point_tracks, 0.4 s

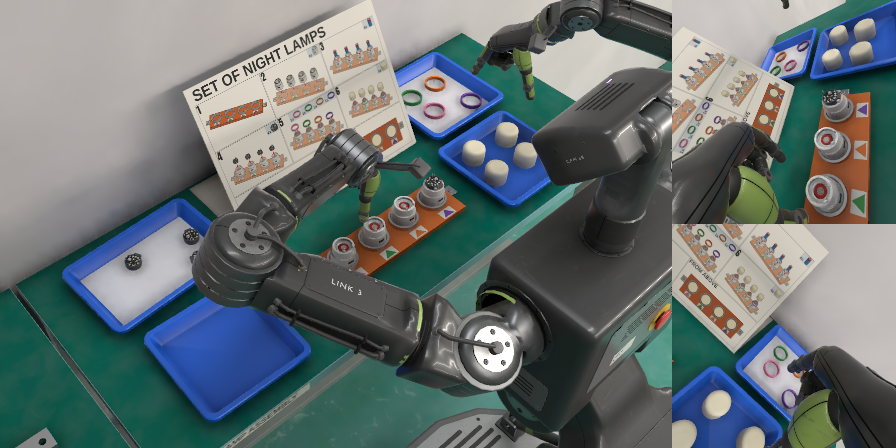R 309 -264 1492, 0 67 74, -78 -46 42, 72, tips 15 -12 123, 15 106 124, 6 43 74, -10 40 66, -21 39 60. L 54 -42 1378, 1 67 74, -16 73 -66, 37, tips 15 -11 125, 15 -82 126, 6 -44 74, -10 -41 65, -21 -40 59. Base. Camera 1106, 0 -67 -75
0: (512.1, 25.4, 1.403)
1: (523.2, 90.3, 1.473)
2: (480.2, 71.0, 1.511)
3: (0.015, -0.012, 0.123)
4: (0.015, 0.106, 0.124)
5: (0.006, 0.043, 0.074)
6: (-0.010, 0.040, 0.066)
7: (-0.021, 0.039, 0.060)
10: (368.1, 146.6, 1.289)
11: (364.1, 210.4, 1.360)
12: (368.7, 186.6, 1.397)
13: (0.015, -0.011, 0.125)
14: (0.015, -0.082, 0.126)
15: (0.006, -0.044, 0.074)
16: (-0.010, -0.041, 0.065)
17: (-0.021, -0.040, 0.059)
base: (0.000, 0.000, 0.000)

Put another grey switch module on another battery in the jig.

0: (512.0, 25.5, 1.402)
1: (523.1, 90.4, 1.473)
2: (480.2, 71.1, 1.511)
4: (0.016, 0.106, 0.124)
7: (-0.021, 0.038, 0.060)
10: (318.0, 165.3, 1.269)
11: (323.5, 229.0, 1.339)
12: (315.1, 205.1, 1.376)
14: (0.015, -0.082, 0.125)
16: (-0.010, -0.040, 0.065)
